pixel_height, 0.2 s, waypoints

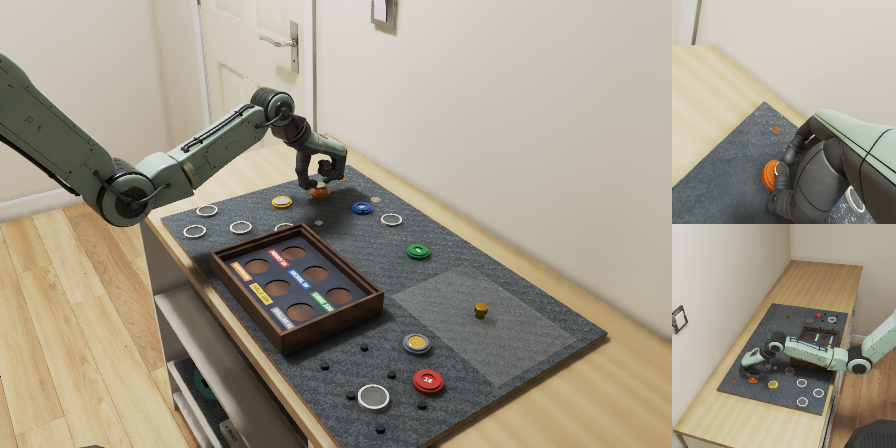R -26 639 1208, 3 100 2, 82 -4 58, 8, tips 22 36 129, 24 73 131, 8 54 76, -13 52 68. Base. Camera 674, 1 52 85, 100 -1 0

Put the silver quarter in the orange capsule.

R321186033501500499492t501505498i501494498m500500499r500500500 B500500500
